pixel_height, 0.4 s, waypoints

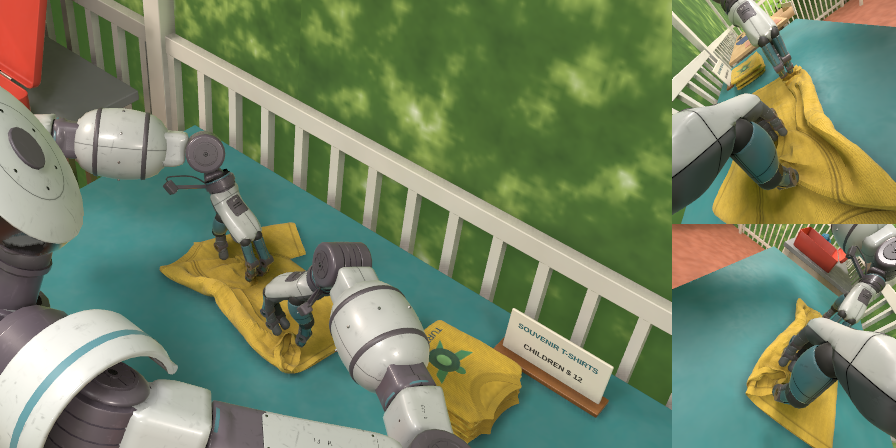R -6 1350 1214, 7 100 -6, -76 9 65, 34, tips 21 30 153, 30 84 154, 6 84 155. L -124 1378 1430, 0 100 -1, -76 0 65, 66, tips 21 -15 153, 30 -100 155, 6 -102 155. Base. Camera 1414, 4 66 75, 100 -6 0

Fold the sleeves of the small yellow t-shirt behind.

R289339036506500507499t500502500i500501500m500500500 L235266026500500500501t500500500i500500500m500500500 B500500500
